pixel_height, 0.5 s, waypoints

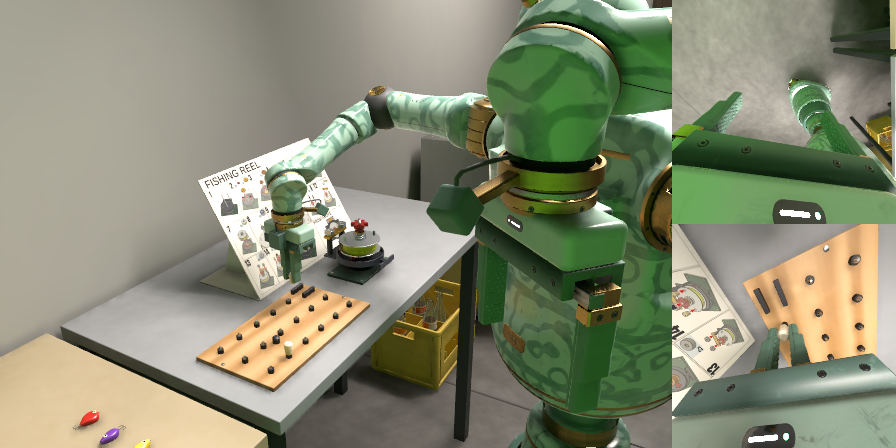R -119 595 1167, -1 100 0, 74 0 -68, 15. L 141 269 393, 0 100 0, -29 0 96, 110. Base. Camera 670, -1 38 92, 100 4 0

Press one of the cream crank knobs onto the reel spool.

R325240110501493499492 L531346401 B500500500
